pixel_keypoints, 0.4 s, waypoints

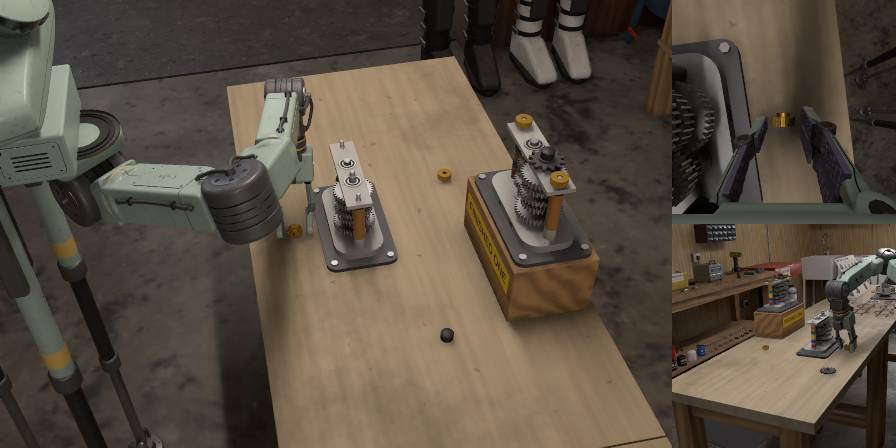R -78 0 1529, 4 91 42, -100 5 0, 42. Base. Camera 1054, -4 -74 -68

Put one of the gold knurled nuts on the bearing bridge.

R454410501468498500449500500 B500500500
